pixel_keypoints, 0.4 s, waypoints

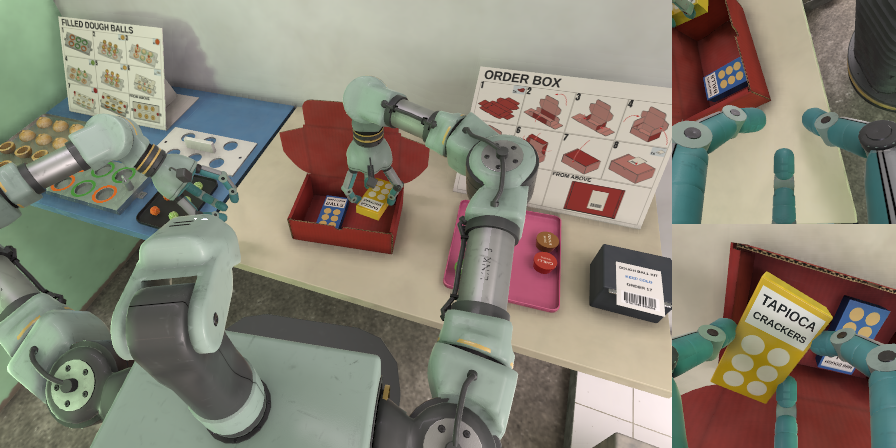R 76 -69 934, 8 65 75, -87 -32 38, 55, tips 0 -48 146, 25 16 145, -23 16 145. L -231 -36 875, 72 50 48, -16 79 -59, 34, tips 0 25 147, 22 -12 146, -22 -12 146. Base. Camera 1593, -8 -65 -76

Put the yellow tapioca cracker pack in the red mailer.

R515414574530473576506469560t500518497i502490499m499489499 L337424500383489498392456502t500500500i501500500m499500500 B500500500
